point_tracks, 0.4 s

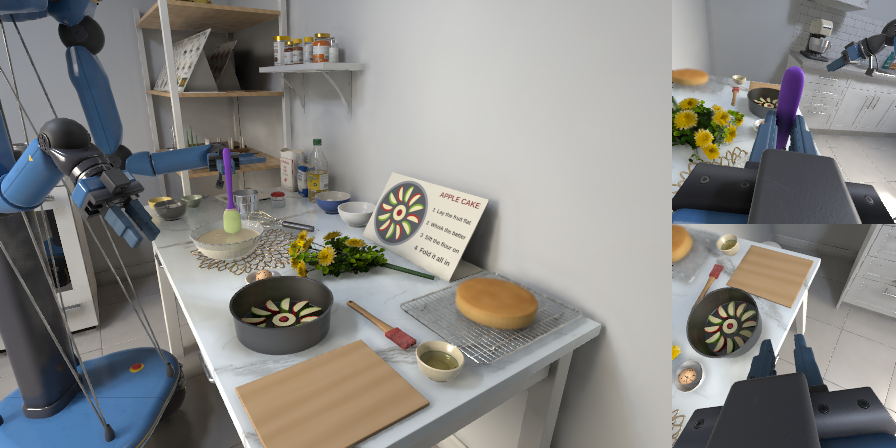R -337 19 689, 65 76 -6, -43 30 -85, 25. L -325 -165 1184, 37 36 -86, -93 12 -35, 19. Base. Camera 502, 0 -94 -34
0: (99.8, 182.3, 0.696)
1: (152.7, 230.0, 0.708)
2: (130.7, 238.5, 0.670)
10: (221.8, 159.1, 1.287)
11: (219.9, 168.4, 1.177)
12: (233.4, 167.5, 1.191)
base: (0.000, 0.000, 0.000)

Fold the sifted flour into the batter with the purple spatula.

0: (99.6, 182.5, 0.695)
1: (152.6, 230.2, 0.708)
2: (130.5, 238.8, 0.669)
10: (223.7, 149.6, 1.269)
11: (225.8, 160.7, 1.166)
12: (232.7, 160.3, 1.173)
